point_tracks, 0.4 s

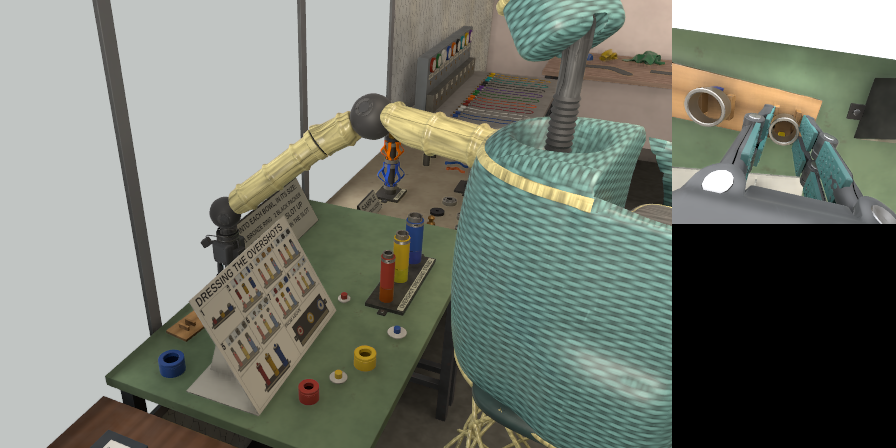R -301 172 1830, 1 88 47, 56 -39 73, 35. Base. Camera 1064, 0 -88 -47
0: (228.1, 246.4, 1.773)
1: (225.1, 286.3, 1.810)
2: (238.0, 277.6, 1.850)
base: (0.000, 0.000, 0.000)

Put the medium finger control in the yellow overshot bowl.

0: (227.7, 243.5, 1.768)
1: (225.4, 283.1, 1.807)
2: (237.0, 275.3, 1.843)
